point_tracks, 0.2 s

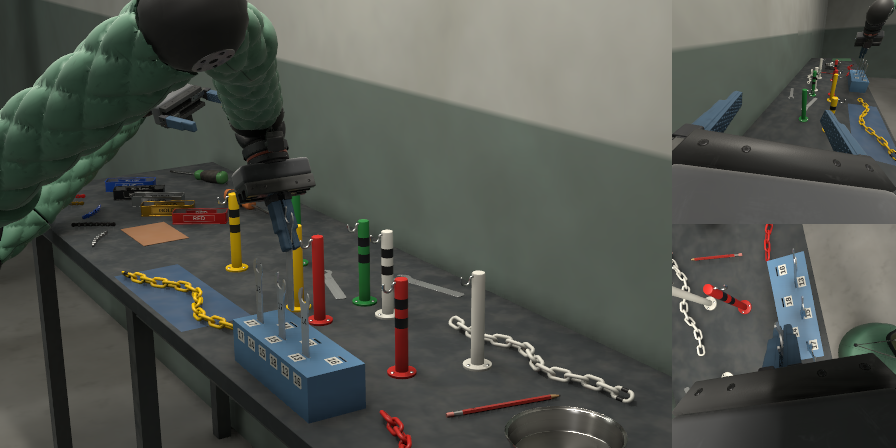R -68 27 1653, 26 95 -18, -88 15 -45, 2. L -260 -230 2327, 78 23 -58, -60 50 -62, 110. Camera 698, -2 -96 -29
0: (269.0, 164.7, 1.674)
1: (295.5, 240.1, 1.658)
2: (282.3, 242.5, 1.648)
10: (169.6, 102.5, 2.396)
11: (188.6, 126.2, 2.287)
12: (230.7, 98.6, 2.368)

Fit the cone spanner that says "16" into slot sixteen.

0: (273.6, 166.7, 1.661)
1: (300.0, 242.7, 1.644)
2: (287.5, 245.0, 1.635)
10: (169.7, 102.7, 2.397)
11: (188.7, 126.4, 2.287)
12: (230.7, 98.7, 2.368)
